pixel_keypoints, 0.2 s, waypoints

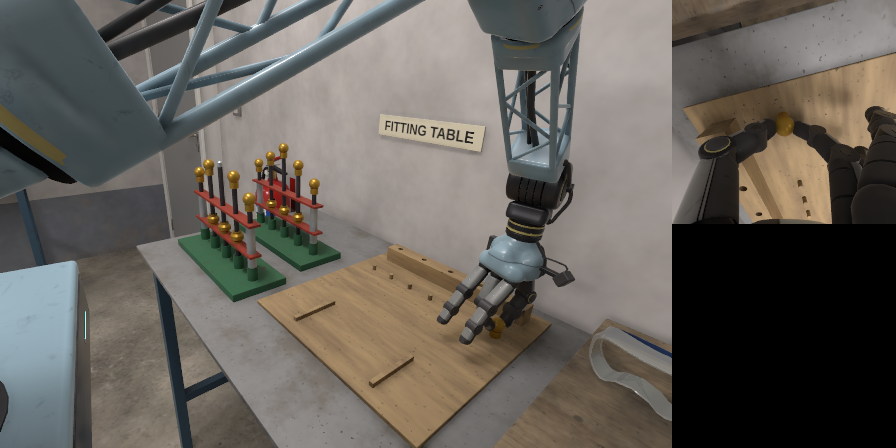R 321 186 710, -9 93 34, -92 6 -40, 18, tips 0 -21 175, 30 110 168, 0 20 177, -30 111 168. Camera 466, 4 -93 -36

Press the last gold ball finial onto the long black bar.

R676558500664638496656641504t500532483i500492504m500452471r500492505
